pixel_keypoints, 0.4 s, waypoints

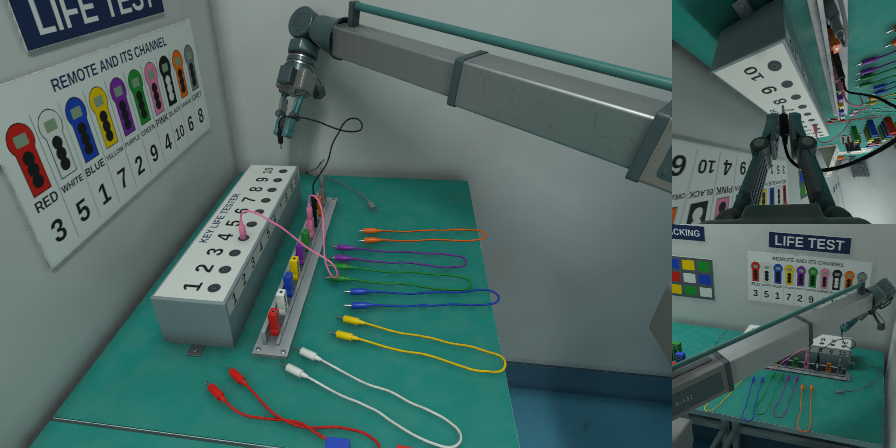R -114 -205 984, -25 97 2, 86 23 -46, 11. Base. Camera 538, -4 -85 -53

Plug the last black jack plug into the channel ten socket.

R466314532446389534452391538 B500500500
